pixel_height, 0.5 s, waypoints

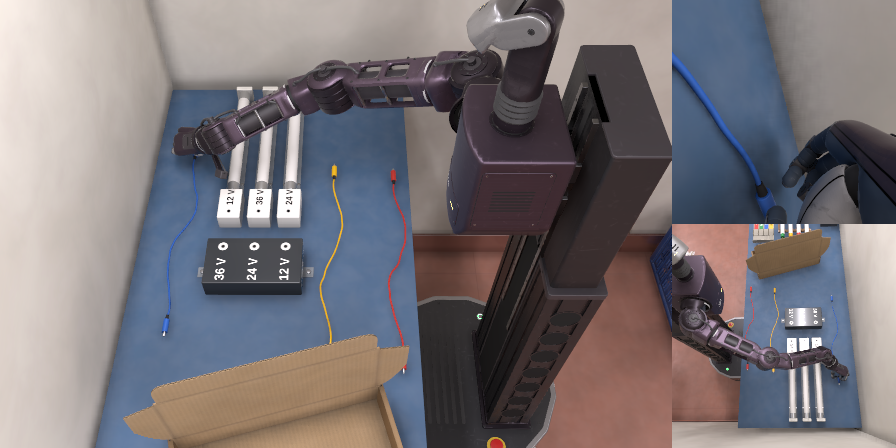R -352 1194 1073, 2 81 59, -100 1 2, 9, tips 14 24 90, 15 55 91, 6 37 62, -8 34 55, -18 33 50. Base. Camera 1211, -1 81 58, 100 1 0

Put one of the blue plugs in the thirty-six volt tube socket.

R195154000501501501499t500500500i500500500m500500500r500500500l500500500
